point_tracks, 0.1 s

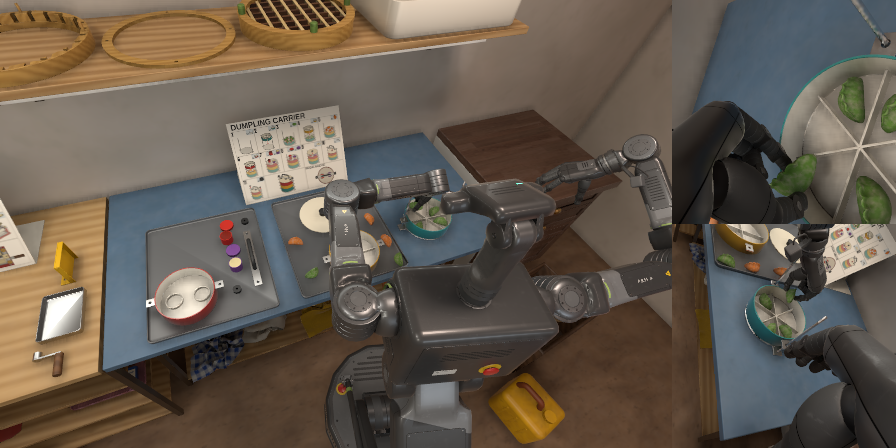R 670 -81 1024, -5 62 78, -97 -23 12, 96, tips 15 -12 123, 21 106 124, 4 106 125, -13 107 122, -28 104 102. L 289 -69 1227, -27 62 74, -28 68 -68, 12, tips 16 -27 125, 15 -65 126, 7 -44 70, -10 -41 62, -21 -39 57. Base. Camera 985, 5 -62 -78
0: (581.0, 166.2, 0.931)
1: (576.6, 200.4, 1.017)
2: (536.6, 192.0, 1.031)
3: (0.015, -0.012, 0.123)
4: (0.021, 0.106, 0.124)
5: (0.004, 0.106, 0.125)
6: (-0.013, 0.107, 0.122)
7: (-0.028, 0.104, 0.102)
10: (430.8, 180.5, 1.138)
11: (414.3, 206.9, 1.216)
12: (415.3, 201.2, 1.237)
13: (0.016, -0.027, 0.125)
14: (0.015, -0.065, 0.126)
15: (0.007, -0.044, 0.070)
16: (-0.010, -0.041, 0.062)
17: (-0.021, -0.039, 0.057)
base: (0.000, 0.000, 0.000)

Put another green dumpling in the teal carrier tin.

0: (580.9, 166.2, 0.931)
1: (576.6, 200.4, 1.017)
2: (536.5, 192.0, 1.031)
10: (430.3, 181.5, 1.142)
11: (414.1, 206.7, 1.224)
12: (414.8, 203.2, 1.237)
13: (0.016, -0.030, 0.124)
14: (0.015, -0.061, 0.125)
15: (0.006, -0.043, 0.070)
